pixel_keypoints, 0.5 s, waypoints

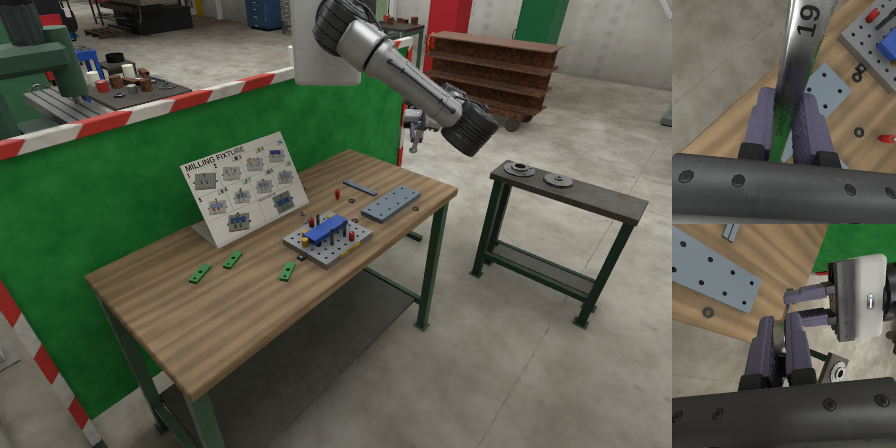R 293 -339 1383, -30 24 92, 4 -96 26, 8. L 298 -318 1489, -5 96 -26, -100 -3 5, 19. Base. Camera 1739, -1 -82 -57

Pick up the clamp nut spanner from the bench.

R603324500584355501584348499 L579327500572370500587370500 B500500500
